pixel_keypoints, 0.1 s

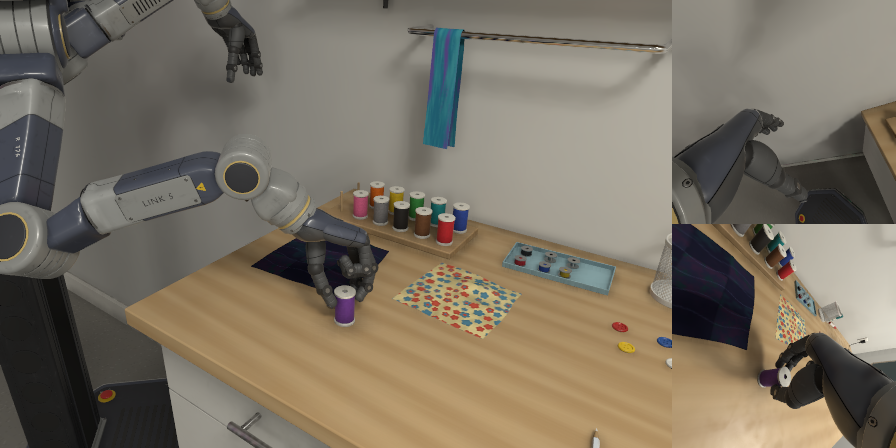R 13 100 756, 17 97 18, 88 -23 42, 25, tips 15 24 125, 24 64 126, 6 64 126, -10 40 66, -21 39 60. L -193 -318 1107, 4 92 38, -32 37 -87, 96, tips 15 12 123, 21 -106 124, 4 -106 125, -13 -107 122, -28 -104 102. Camera 1364, 0 -90 -43

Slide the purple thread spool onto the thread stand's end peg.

R494482501500607505516598496t501515496i499494498m500494497r500500497l500500497 L402183500
